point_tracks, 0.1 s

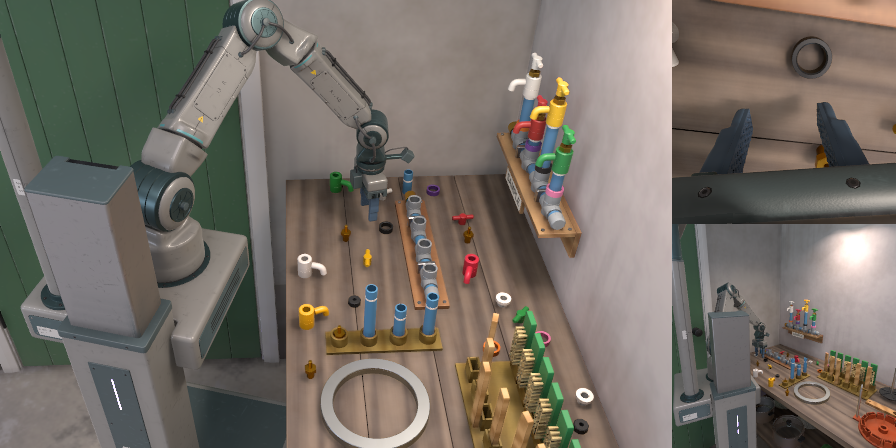R 79 -38 1729, 0 76 64, 27 62 -73, 51. Base. Camera 1898, 1 -76 -64
0: (369.7, 166.7, 1.652)
1: (363.5, 198.6, 1.755)
2: (372.5, 216.5, 1.703)
base: (0.000, 0.000, 0.000)

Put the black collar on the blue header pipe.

0: (380.3, 167.1, 1.643)
1: (375.1, 198.8, 1.747)
2: (381.1, 217.3, 1.693)
